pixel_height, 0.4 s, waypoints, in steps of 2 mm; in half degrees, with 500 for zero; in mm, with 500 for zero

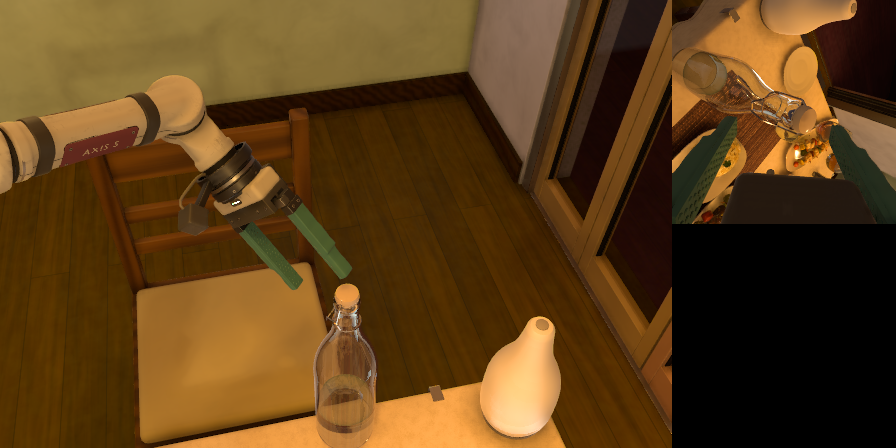R -25 632 513, 60 74 -32, 65 -68 -35, 80. Camera 1724, 0 73 68, 100 0 0

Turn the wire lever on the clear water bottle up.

R318278542500500500500
